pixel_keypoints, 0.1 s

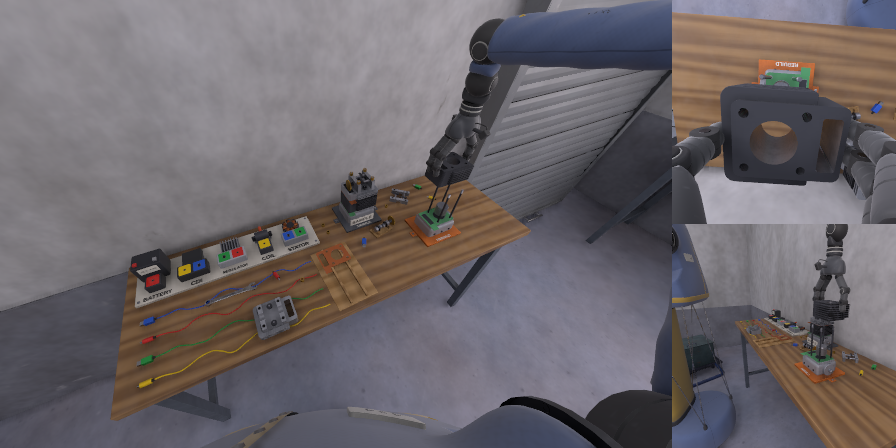R 397 -210 874, 1 68 73, -91 31 -28, 120, tips 0 -73 177, 15 69 178, -15 69 178. Base. Head -4 47. Camera 808, -1 -67 -74

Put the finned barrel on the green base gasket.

R624358496626401494598414500t500533500i500474501m500473500 B500500500 E501500
